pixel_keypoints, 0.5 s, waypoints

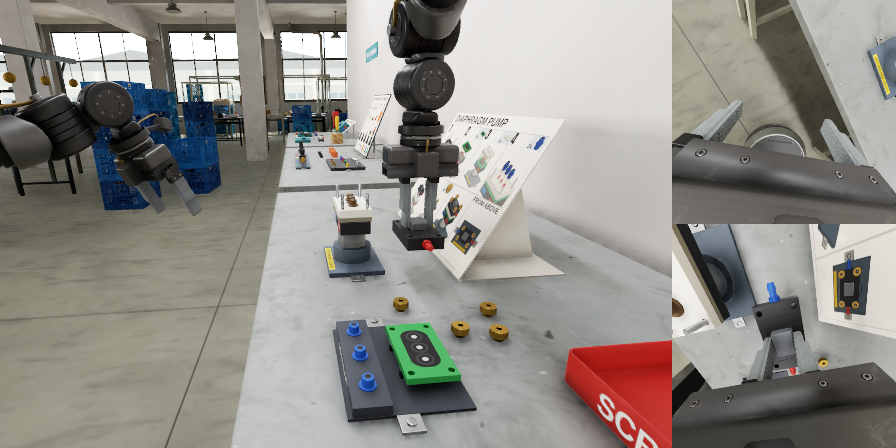R 134 -8 657, 2 96 29, 100 -5 9, 27. L -307 -33 759, 34 78 52, 80 5 -59, 110. Base. Camera 298, -2 -96 -29

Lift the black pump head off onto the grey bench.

R594459476585566480596565476 L302391500 B500500500
